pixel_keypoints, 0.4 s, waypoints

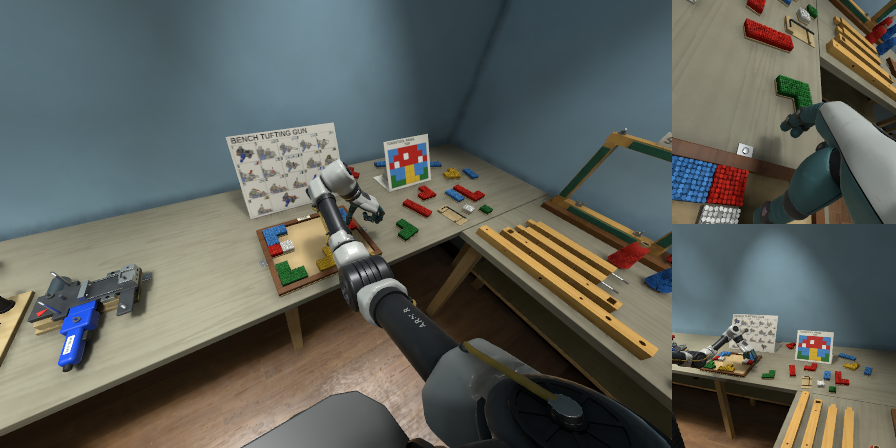R 93 -13 786, -5 73 68, 98 -10 18, 89, tips 14 -6 124, 24 98 126, 7 99 126, -10 40 66, -21 39 60. Base. Head -26 38. Camera 600, 5 -72 -69

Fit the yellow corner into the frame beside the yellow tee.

R531451500t500500500i500500500m500500500l500500499 B549401485 E501499
